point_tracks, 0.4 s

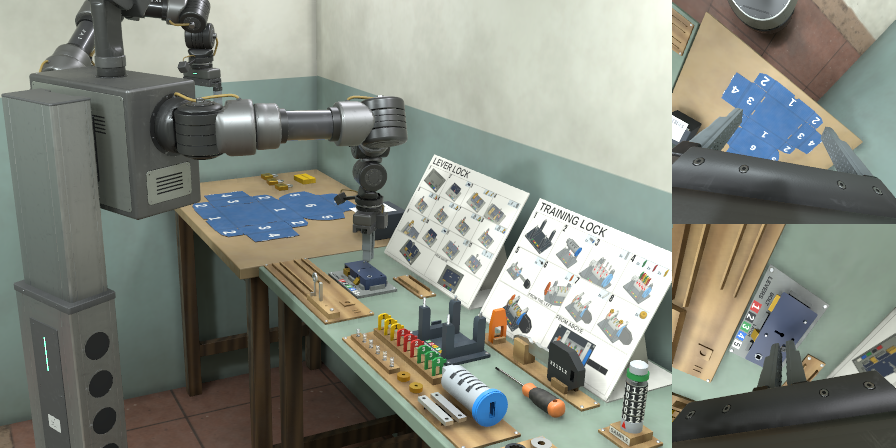R 80 77 2116, -1 95 31, 35 -29 89, 8. L -379 -327 2431, 0 95 31, -77 -20 61, 110. Base. Camera 1609, 0 -95 -31
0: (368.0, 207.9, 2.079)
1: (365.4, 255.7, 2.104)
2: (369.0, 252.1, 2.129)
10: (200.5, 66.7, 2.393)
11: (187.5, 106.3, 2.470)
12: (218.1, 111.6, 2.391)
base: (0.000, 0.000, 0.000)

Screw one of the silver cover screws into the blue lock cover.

0: (370.1, 210.0, 2.092)
1: (368.3, 256.9, 2.121)
2: (370.8, 254.3, 2.139)
10: (200.3, 66.6, 2.392)
11: (187.4, 106.2, 2.469)
12: (218.0, 111.5, 2.390)
